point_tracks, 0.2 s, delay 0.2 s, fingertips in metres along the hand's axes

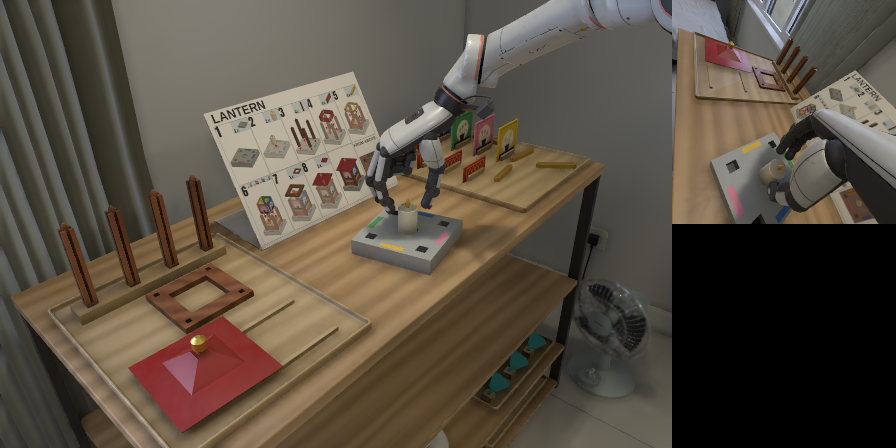R 142 -47 1057, 7 88 47, -100 5 6, 50, tips 21 31 177, 34 102 178, 9 102 178, -14 57 93, -31 56 84. Base. Camera 585, -6 -87 -49
0: (406.5, 141.7, 1.000)
1: (424.7, 198.6, 1.055)
2: (388.9, 200.3, 1.059)
3 thumb: (0.021, 0.031, 0.177)
4 index: (0.034, 0.102, 0.178)
5 middle: (0.009, 0.102, 0.178)
6 ring: (-0.014, 0.057, 0.093)
7 little: (-0.031, 0.056, 0.084)
base: (0.000, 0.000, 0.000)

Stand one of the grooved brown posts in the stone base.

0: (417.6, 115.3, 0.958)
1: (435.9, 175.9, 1.013)
2: (398.6, 177.8, 1.017)
6 ring: (-0.014, 0.057, 0.094)
